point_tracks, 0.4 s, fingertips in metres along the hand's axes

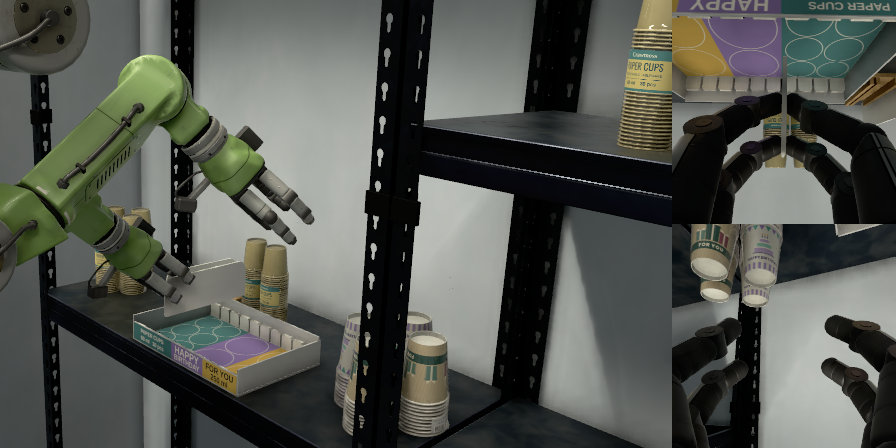R -71 -7 1062, 60 62 50, -46 -24 85, 60, tips 18 -38 147, 18 38 147, -18 38 147, -18 -38 147. L -258 102 1235, 47 54 70, -72 -22 66, 0, tips 18 6 145, 18 -7 146, -18 -6 146, -18 6 146. Base. Camera 1215, 5 -97 -25
0: (226.2, 161.1, 1.002)
1: (295.9, 225.1, 1.028)
2: (272.8, 211.5, 1.096)
3 thumb: (0.018, -0.038, 0.147)
4 index: (0.018, 0.038, 0.147)
5 middle: (-0.018, 0.038, 0.147)
6 ring: (-0.018, -0.038, 0.147)
10: (127.2, 247.7, 1.151)
11: (172.6, 284.0, 1.242)
12: (179.8, 287.3, 1.229)
13 thumb: (0.018, 0.006, 0.145)
14 index: (0.018, -0.007, 0.146)
15 middle: (-0.018, -0.006, 0.146)
16 ring: (-0.018, 0.006, 0.146)
base: (0.000, 0.000, 0.000)

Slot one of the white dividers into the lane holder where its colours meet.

0: (226.7, 161.4, 1.001)
1: (296.4, 225.5, 1.027)
2: (273.1, 211.7, 1.096)
10: (156.8, 270.7, 1.105)
11: (201.8, 307.1, 1.195)
12: (209.5, 310.9, 1.181)
13 thumb: (0.018, -0.014, 0.134)
14 index: (0.018, 0.022, 0.127)
15 middle: (-0.018, 0.022, 0.127)
16 ring: (-0.018, -0.022, 0.127)
